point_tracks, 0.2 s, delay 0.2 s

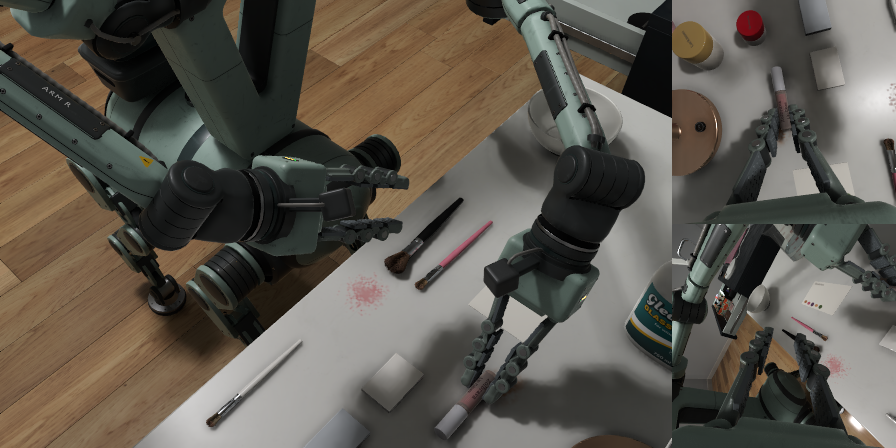R 52 -21 737, 73 -3 69, -14 97 19, 34. L 160 163 747, -32 84 45, -74 -51 44, 15. Camera 700, 0 -64 -76
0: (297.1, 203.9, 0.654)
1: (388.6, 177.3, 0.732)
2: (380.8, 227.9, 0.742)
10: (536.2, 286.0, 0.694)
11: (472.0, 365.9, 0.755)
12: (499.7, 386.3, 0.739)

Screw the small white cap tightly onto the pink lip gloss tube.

0: (297.2, 204.4, 0.654)
1: (388.7, 177.8, 0.732)
2: (380.9, 228.4, 0.742)
10: (536.5, 286.7, 0.694)
11: (465.7, 361.5, 0.759)
12: (506.8, 391.8, 0.736)
